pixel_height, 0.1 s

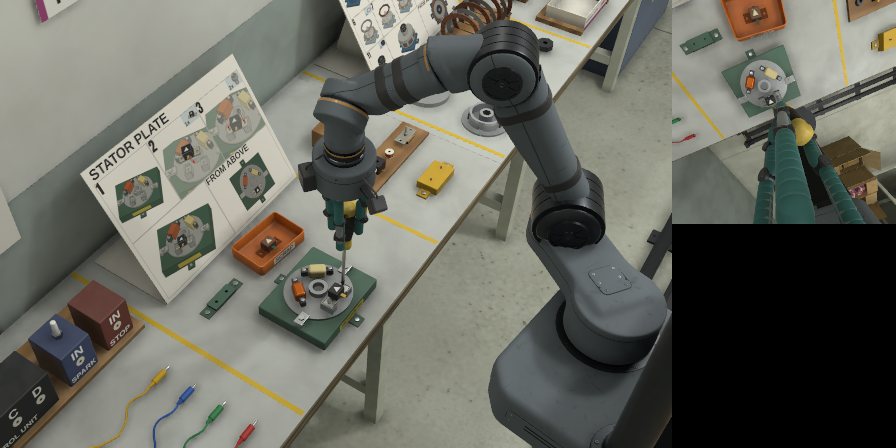R 20 1069 971, 1 100 9, 22 -9 97, 38. Base. Camera 1274, 0 73 68, 100 -1 0

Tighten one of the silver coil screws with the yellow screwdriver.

R342230203498556500484
